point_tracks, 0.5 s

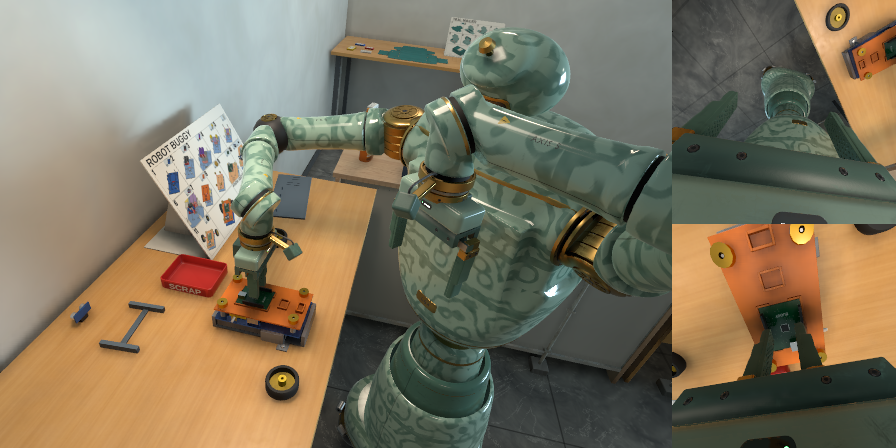R -167 133 880, -9 81 57, -23 54 -81, 28. L 126 56 599, -9 81 57, -54 -52 66, 110. Base. Camera 728, 9 -81 -57
0: (255.6, 240.8, 0.811)
1: (260.7, 278.0, 0.899)
2: (252.1, 292.8, 0.861)
10: (441.2, 190.3, 0.530)
11: (393.4, 237.1, 0.641)
12: (454.7, 289.6, 0.556)
base: (0.000, 0.000, 0.000)

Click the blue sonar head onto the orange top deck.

0: (255.5, 240.9, 0.811)
1: (260.7, 278.0, 0.899)
2: (252.1, 292.9, 0.861)
10: (441.2, 190.3, 0.530)
11: (393.4, 237.0, 0.641)
12: (454.7, 289.6, 0.556)
base: (0.020, -0.002, 0.029)
